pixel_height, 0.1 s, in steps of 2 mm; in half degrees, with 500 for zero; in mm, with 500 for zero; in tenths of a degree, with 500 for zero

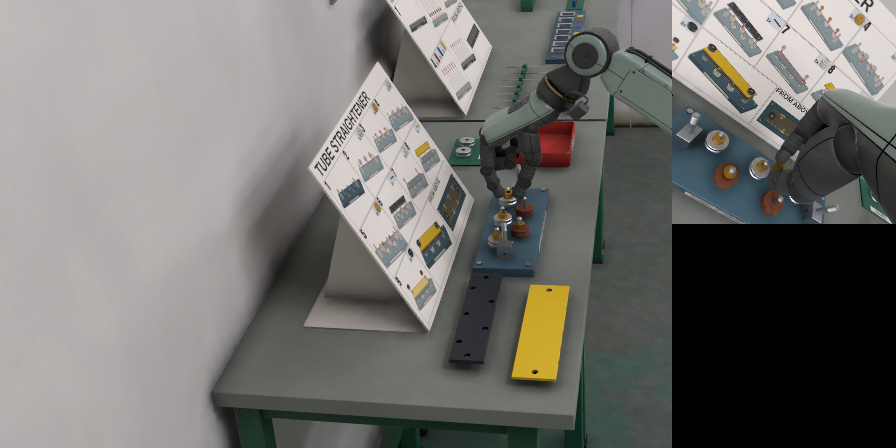R 192 820 1655, -5 100 1, -97 -5 25, 2, tips 20 40 149, 21 71 150, 8 53 80, -13 50 71. Base. Camera 1749, -5 46 89, 99 11 0

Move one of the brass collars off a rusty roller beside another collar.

R501192462500500500498t500504499i501495499m500500500r500500500 B500500500
